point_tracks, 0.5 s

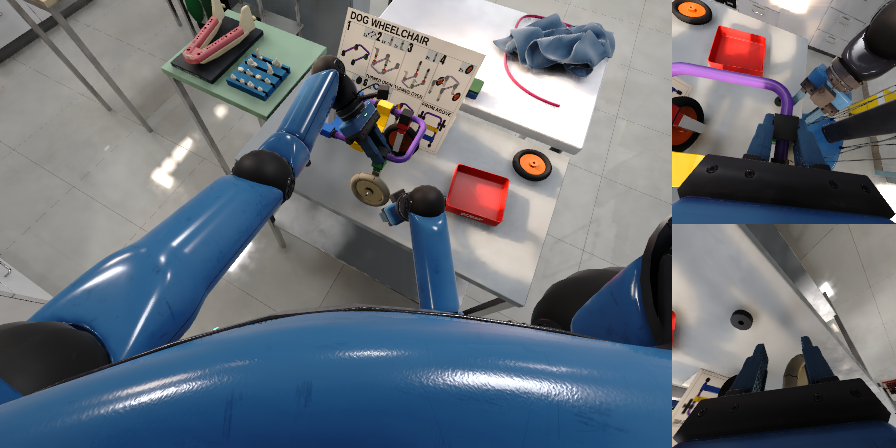R 157 -34 838, -11 4 99, -88 46 -12, 48. L 113 -174 761, 58 68 45, -48 73 -48, 30. Base. Camera 821, 0 -41 -91
0: (406.8, 206.9, 0.719)
1: (402.2, 205.2, 0.842)
2: (381.1, 216.3, 0.834)
10: (353.6, 113.4, 0.707)
11: (375.9, 159.9, 0.749)
12: (384.0, 147.5, 0.773)
base: (0.000, 0.000, 0.000)

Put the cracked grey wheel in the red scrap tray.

0: (389.8, 219.5, 0.711)
1: (383.9, 212.8, 0.834)
2: (362.9, 203.0, 0.814)
10: (353.6, 112.9, 0.706)
11: (378.3, 155.8, 0.756)
12: (381.6, 150.8, 0.765)
